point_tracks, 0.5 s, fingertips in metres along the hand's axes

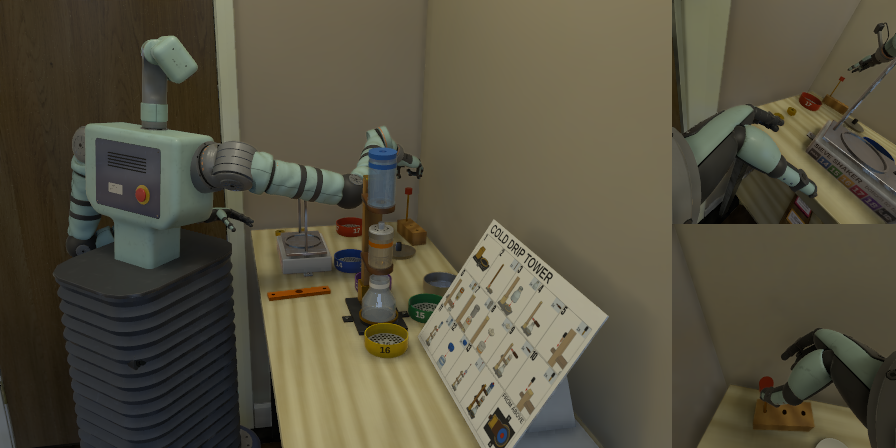R 230 -150 2056, 3 57 82, 100 3 -6, 32, tips 13 9 104, 13 70 105, 5 36 63. L -286 5 1983, 82 51 -25, -41 21 -89, 81, tips 13 10 103, 18 -89 104, 3 -90 105. Base. Camera 1570, 0 -94 -35
0: (410.5, 149.9, 1.957)
1: (399.9, 175.0, 2.057)
2: (416.3, 175.4, 2.054)
3 thumb: (0.013, 0.009, 0.104)
4 index: (0.013, 0.070, 0.105)
5 middle: (0.005, 0.036, 0.063)
10: (210.3, 204.7, 2.014)
11: (231.8, 228.2, 1.938)
12: (249.5, 221.1, 2.028)
13 thumb: (0.013, 0.010, 0.103)
14 index: (0.018, -0.089, 0.104)
15 middle: (0.003, -0.090, 0.105)
base: (0.000, 0.000, 0.000)

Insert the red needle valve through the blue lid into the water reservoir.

0: (410.7, 160.8, 1.977)
1: (401.7, 185.1, 2.077)
2: (414.9, 185.5, 2.074)
3 thumb: (0.013, 0.015, 0.104)
4 index: (0.013, 0.062, 0.105)
10: (210.3, 204.7, 2.014)
11: (231.8, 228.3, 1.939)
12: (249.6, 221.1, 2.028)
base: (0.000, 0.000, 0.001)
